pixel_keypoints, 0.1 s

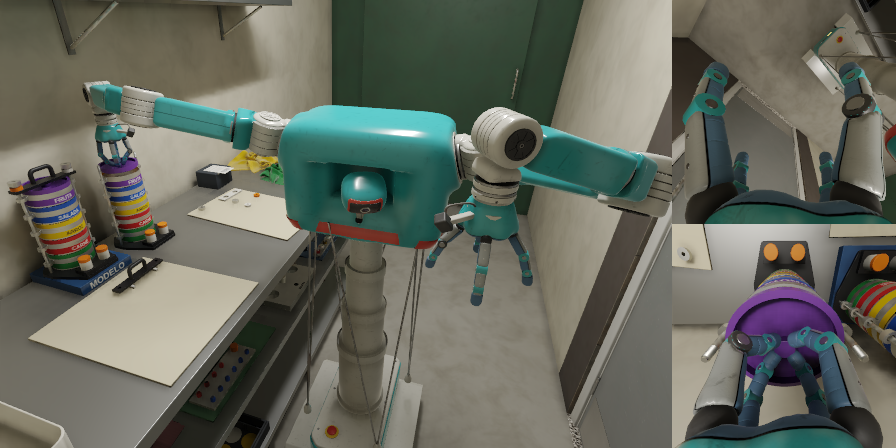R -704 -199 1251, -1 88 48, -91 20 -38, 14, tips 0 -13 122, 14 0 122, 0 14 122, -13 0 122. L 224 73 615, 0 88 48, -95 -15 28, 126, tips 0 73 123, 73 0 123, 0 -73 123, -73 0 123. Base. Camera 696, 0 -88 -47

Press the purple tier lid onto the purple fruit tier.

R274356502287410500280411504t500528478i461500463m501461462r538500464 L654465500593555500689580500 B500500500
